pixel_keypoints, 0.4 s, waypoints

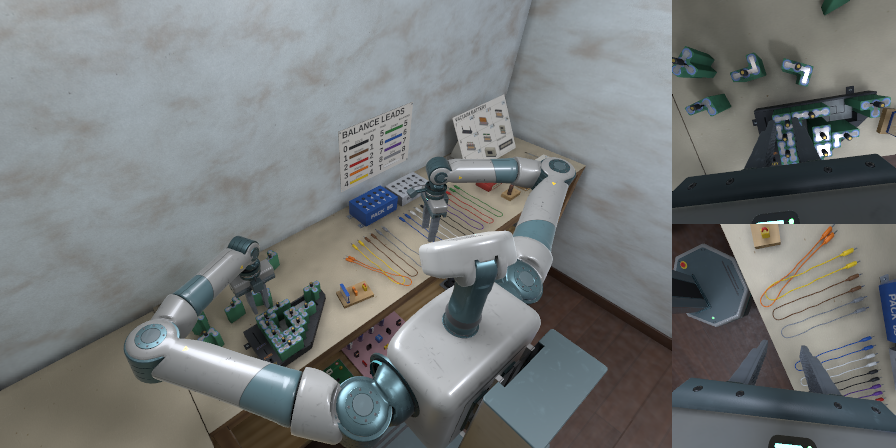R 331 27 1308, 5 74 67, -12 -66 74, 60. L -244 266 1179, 4 75 66, 81 -42 42, 30. Base. Camera 1093, -5 -75 -66

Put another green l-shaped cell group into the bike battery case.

R595471500594521500587499500 L387573536403603532388613535 B500500500
